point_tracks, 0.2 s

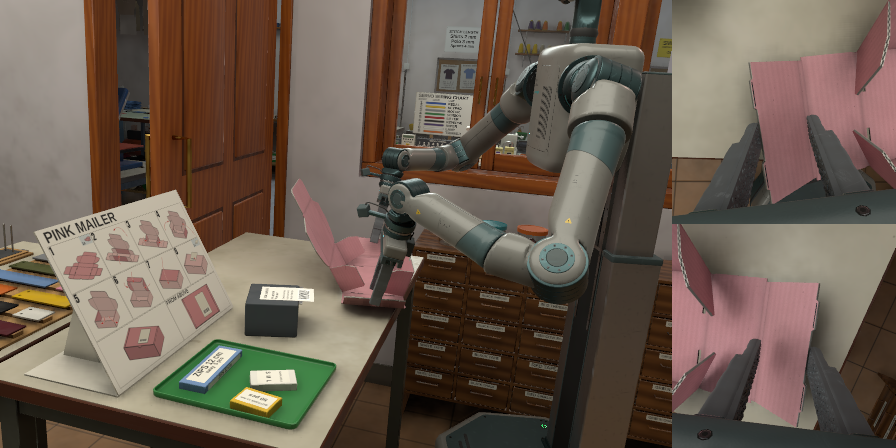R 120 47 1823, -26 96 -1, 3 2 100, 47. L 93 160 1360, -24 84 48, 7 -48 88, 47. Base. Camera 535, 6 -97 -24
0: (383.4, 201.0, 1.824)
1: (373.6, 238.1, 1.789)
2: (373.0, 238.0, 1.856)
10: (389.5, 249.1, 1.302)
11: (374.8, 283.3, 1.389)
12: (374.7, 300.1, 1.330)
base: (0.000, 0.000, 0.000)

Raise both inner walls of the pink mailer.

0: (378.6, 197.9, 1.823)
1: (373.2, 234.7, 1.779)
2: (372.5, 236.6, 1.838)
10: (382.8, 244.9, 1.300)
11: (374.5, 277.1, 1.393)
12: (374.2, 293.8, 1.344)
